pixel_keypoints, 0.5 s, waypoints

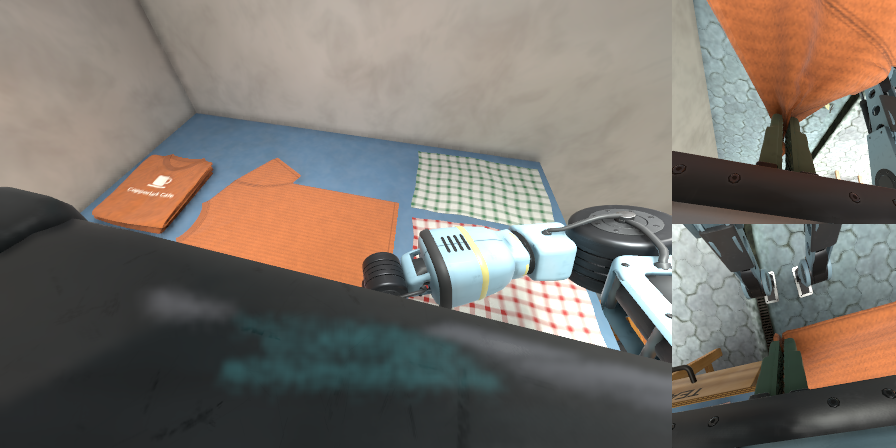R 68 250 525, -7 75 66, -97 -22 15, 4. L -403 214 503, -8 76 64, 97 21 -14, 6. Base. Head 14 54. Camera 1424, 0 -58 -81

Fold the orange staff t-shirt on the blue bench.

R541592510534642493527639491 L299535486326603462313597464 B500500500 E500499
